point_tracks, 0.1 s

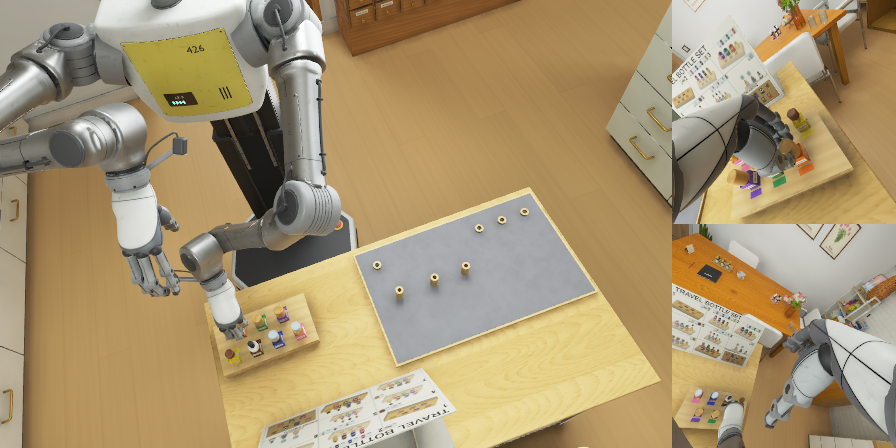R -281 56 833, 13 50 86, 5 86 -51, 104, tips 9 -10 133, 25 112 135, 7 113 135, -11 113 131. L -261 262 1238, 14 50 85, -39 -77 51, 16, tips 16 -33 134, 26 -67 135, 7 -64 134, -11 -44 66. Base. Camera 1253, -13 -50 -86
0: (139.1, 220.4, 0.730)
1: (176.5, 224.2, 0.864)
2: (168.1, 288.4, 0.802)
3: (0.009, -0.010, 0.133)
4: (0.025, 0.112, 0.135)
5: (0.007, 0.113, 0.135)
6: (-0.011, 0.113, 0.131)
10: (217.5, 308.8, 1.136)
11: (231.6, 319.0, 1.247)
12: (235.5, 331.3, 1.229)
13: (0.016, -0.033, 0.134)
14: (0.026, -0.067, 0.135)
15: (0.007, -0.064, 0.134)
16: (-0.011, -0.044, 0.066)
base: (0.000, 0.000, 0.000)

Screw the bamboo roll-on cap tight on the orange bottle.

0: (139.8, 220.6, 0.730)
1: (176.9, 224.4, 0.864)
2: (168.6, 288.6, 0.802)
10: (218.2, 309.2, 1.136)
11: (234.5, 321.7, 1.243)
12: (232.9, 329.5, 1.233)
13: (0.017, -0.047, 0.130)
14: (0.024, -0.058, 0.133)
15: (0.007, -0.059, 0.132)
16: (-0.011, -0.045, 0.063)
